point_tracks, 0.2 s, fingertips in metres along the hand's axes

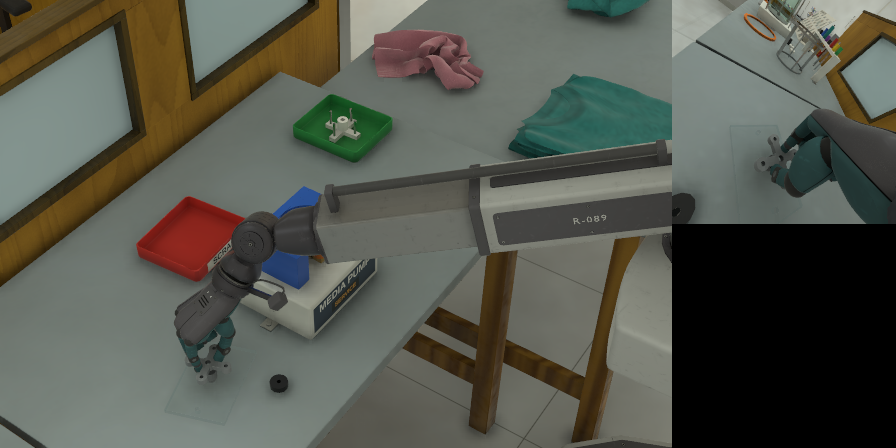R -201 215 1678, 2 74 68, -87 35 -36, 2, tips 15 32 121, 16 65 122, 7 33 70, -8 29 64, -17 31 56. Base. Camera 1337, -2 -74 -67
0: (199.4, 307.7, 1.597)
1: (213.6, 357.1, 1.682)
2: (201.1, 362.5, 1.675)
3 thumb: (0.015, 0.032, 0.121)
4 index: (0.016, 0.065, 0.122)
5 middle: (0.007, 0.033, 0.070)
6 ring: (-0.008, 0.029, 0.064)
7 little: (-0.017, 0.031, 0.056)
base: (0.000, 0.000, 0.000)

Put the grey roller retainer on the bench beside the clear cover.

0: (200.2, 311.1, 1.602)
1: (213.8, 360.4, 1.687)
2: (202.3, 365.4, 1.680)
3 thumb: (0.016, 0.039, 0.119)
4 index: (0.017, 0.058, 0.121)
5 middle: (0.007, 0.032, 0.070)
6 ring: (-0.008, 0.029, 0.063)
7 little: (-0.016, 0.031, 0.057)
